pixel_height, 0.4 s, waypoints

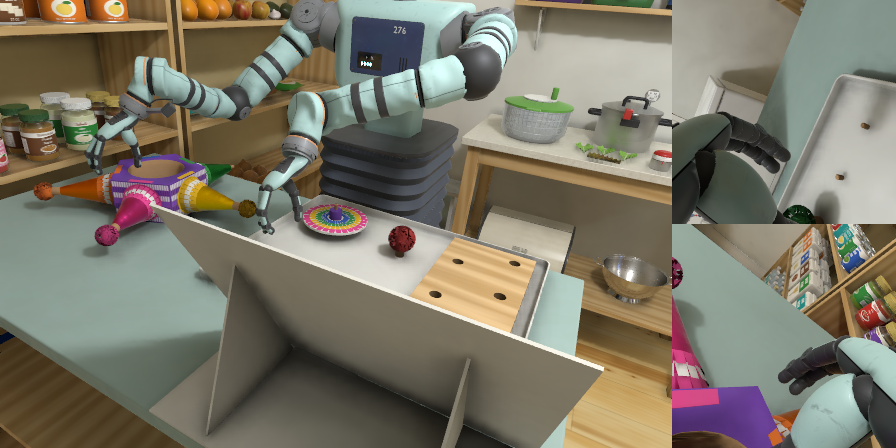R -440 356 912, -1 100 0, -77 0 -63, 65, tips 12 0 105, 18 78 106, 3 78 105. L -72 367 718, 18 96 -21, 66 3 75, 59, tips 13 -3 104, 17 -75 105, 3 -75 105. Base. Camera 470, 3 45 89, 100 -6 0

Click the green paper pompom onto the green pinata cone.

R120167113500479499501t500500500i500500500 L291232108470515466501t500501500i500500500m500500500 B500500500
